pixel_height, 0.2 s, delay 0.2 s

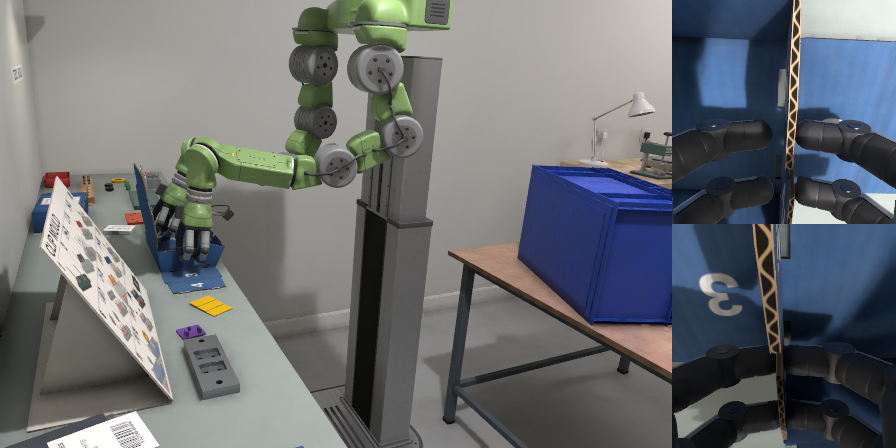R -462 474 1369, -42 88 -20, 44 0 -90, 0, tips 19 -8 130, 18 6 130, -18 7 131, -18 -8 131. L -330 478 1202, -15 98 -8, 46 0 -89, 11, tips 19 13 131, 18 -14 131, -18 -13 131, -18 14 131. Base. Camera 505, 2 29 96, 100 -5 0

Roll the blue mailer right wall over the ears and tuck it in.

R155234030500500501500t500512492i500475479m500476479r500526480 L188260026500500500489t500494500i500510500m500508500r500492500 B500500500
